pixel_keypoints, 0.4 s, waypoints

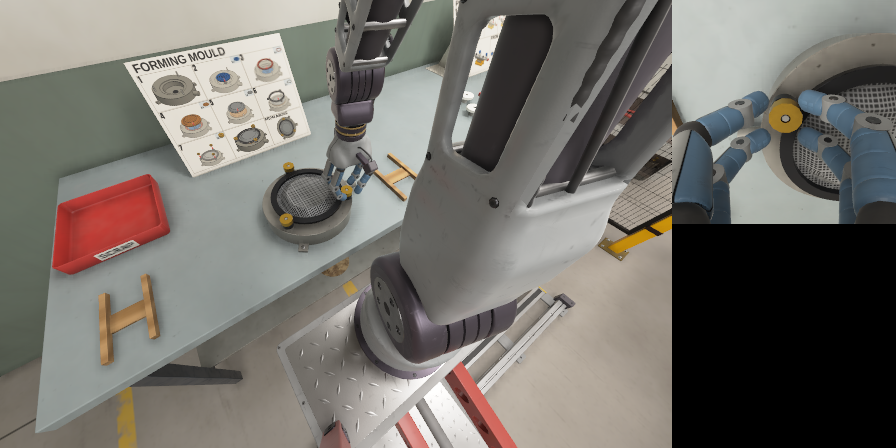R 27 -91 559, -1 58 82, -87 40 -29, 24, tips 19 -20 146, 18 20 147, -18 20 147, -18 -21 147. Base. Camera 490, 0 -57 -82

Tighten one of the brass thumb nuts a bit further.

R512385505512436518507456490t500499501i500500500m500500500r500500500
